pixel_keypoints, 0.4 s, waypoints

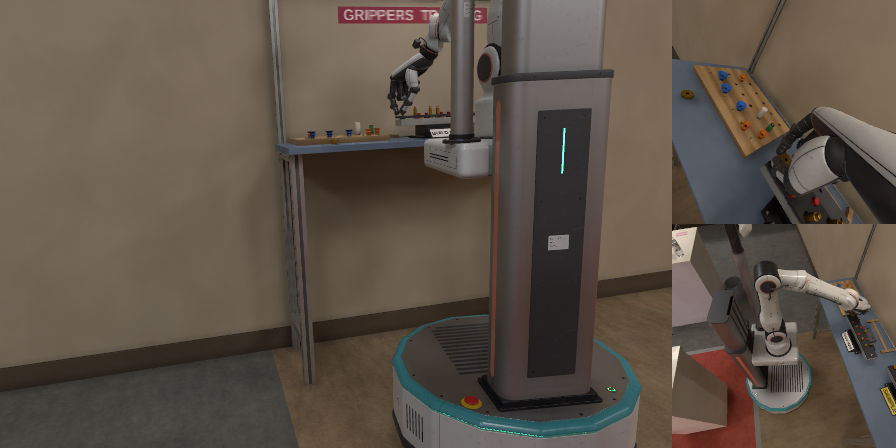R 242 -404 1714, 1 97 25, -67 -17 72, 0, tips 34 64 169, 31 94 178, 8 57 91, -14 53 84, -30 53 78. Base. Camera 934, -5 -98 -21

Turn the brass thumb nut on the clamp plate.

R574275509575328508571328508t497501499i498496500m500500500r499499501l501499501 B500500500
